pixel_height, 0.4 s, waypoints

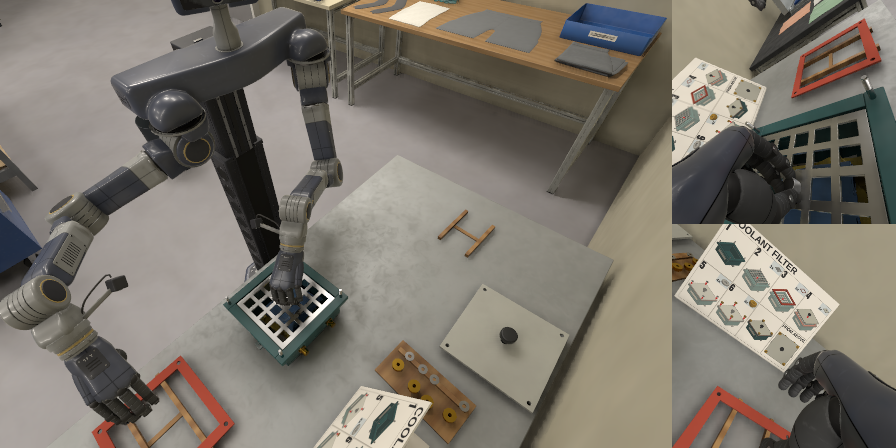R -399 677 187, 6 100 -6, 73 -9 -68, 55, tips 15 12 124, 21 82 125, 4 82 125, -13 82 121, -28 84 109. L -175 813 446, -1 99 -14, 23 14 96, 4, tips 15 -38 123, 22 -62 126, 4 -52 125, -13 -52 122, -28 -54 109. Base. Camera 916, -4 76 65, 100 5 0

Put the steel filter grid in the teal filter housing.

R141387240500500500501t500500500i500500500m500500500r500500500l500500500 L285296097500500500496t505467483i498533482m500502499r500500500l500500500 B500500500
